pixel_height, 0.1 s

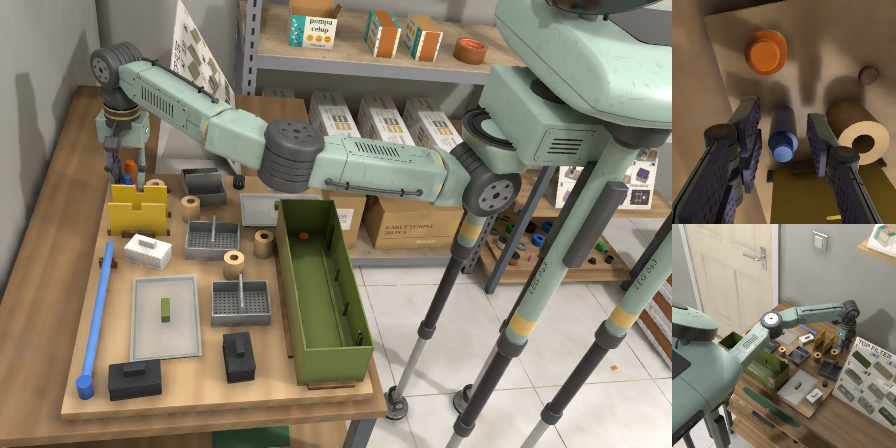R -310 711 925, 0 100 0, 100 0 0, 35. Base. Camera 779, 10 63 77, 99 -16 0

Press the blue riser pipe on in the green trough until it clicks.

R127178068500500500465 B500500500
